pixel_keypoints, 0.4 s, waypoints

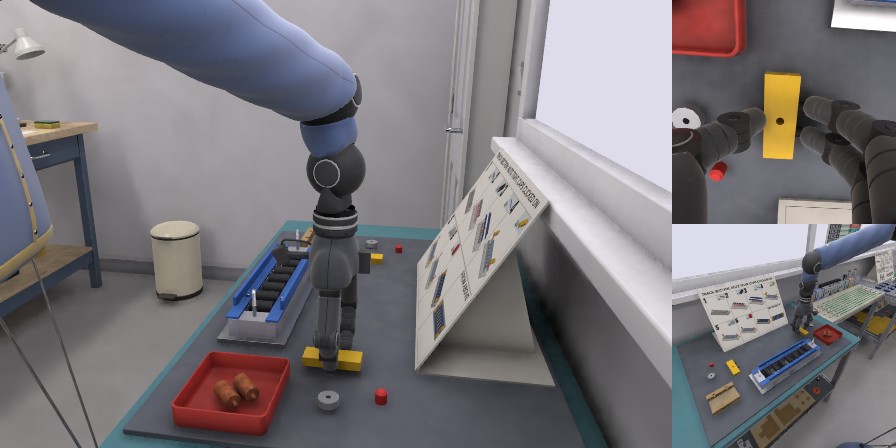R -4 179 768, -2 95 30, 15 -29 94, 32, tips 0 -28 176, 15 27 178, -15 27 178. Base. Camera 442, 1 -95 -30

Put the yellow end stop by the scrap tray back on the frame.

R473491502471618511476601493t500511497i500490497m500490497 B500500500
